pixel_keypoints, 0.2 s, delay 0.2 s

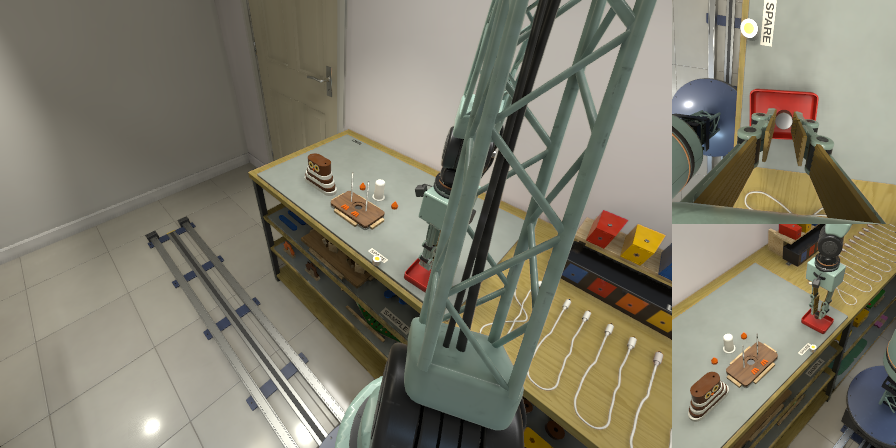R 267 96 834, 0 73 68, 73 -46 50, 25. Camera 727, 0 -73 -68

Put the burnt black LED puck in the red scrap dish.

R602509514588558515595549510
